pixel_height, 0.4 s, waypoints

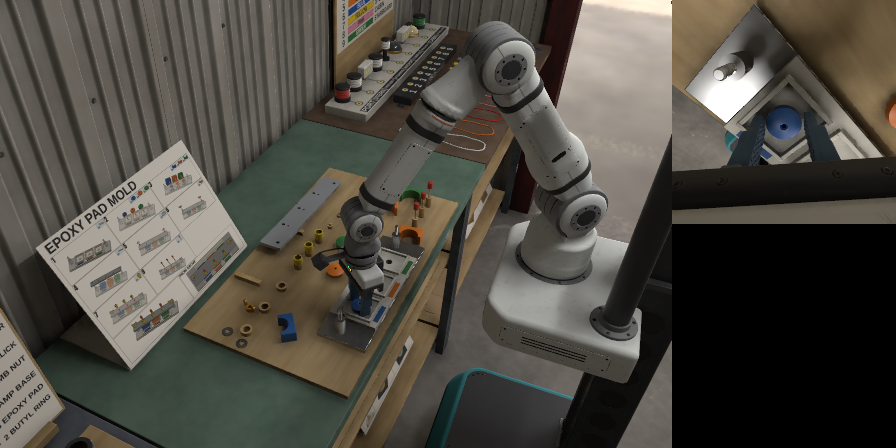R 48 937 904, 1 100 0, -43 1 91, 40. Base. Camera 986, 0 63 78, 100 0 0

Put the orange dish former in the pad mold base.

R352283070500500500514 B500500500
